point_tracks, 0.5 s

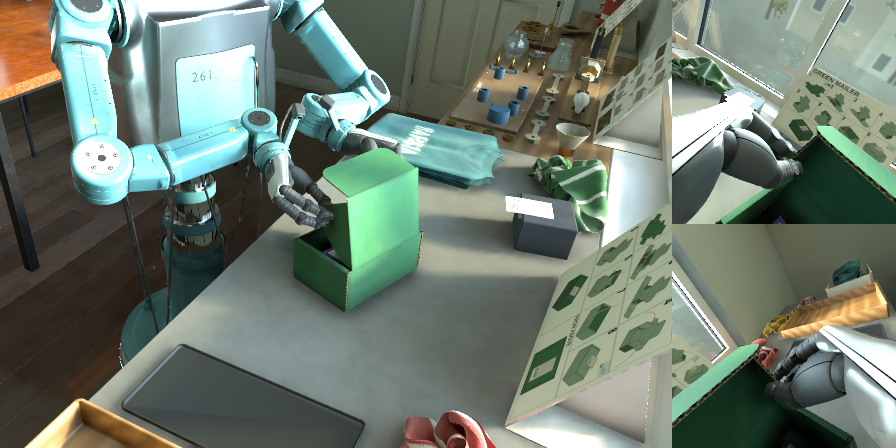R -15 -20 973, 83 56 -5, -37 49 -79, 1, tips 20 41 124, 22 59 126, 4 56 126. L 107 -77 1075, 26 81 -52, -95 11 -30, 0, tips 18 -39 124, 22 -55 127, 4 -53 125. Base. Camera 688, 8 -83 -55
0: (267.0, 171.3, 0.978)
1: (328.5, 208.3, 0.981)
2: (323.6, 214.3, 0.964)
3: (0.020, 0.041, 0.124)
4: (0.022, 0.059, 0.126)
5: (0.004, 0.056, 0.126)
10: (374.0, 133.6, 1.137)
11: (388.0, 181.9, 1.072)
12: (398.1, 180.9, 1.078)
13: (0.018, -0.039, 0.124)
14: (0.022, -0.055, 0.127)
15: (0.004, -0.053, 0.125)
base: (0.000, 0.000, 0.000)

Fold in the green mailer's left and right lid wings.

0: (250.0, 193.0, 1.023)
1: (312.4, 221.5, 1.022)
2: (308.2, 227.2, 1.006)
3: (0.015, 0.055, 0.118)
4: (0.021, 0.045, 0.121)
5: (0.005, 0.046, 0.122)
10: (361.8, 151.1, 1.191)
11: (373.1, 193.6, 1.114)
12: (382.9, 192.9, 1.120)
13: (0.016, -0.054, 0.119)
14: (0.020, -0.039, 0.120)
15: (0.004, -0.050, 0.123)
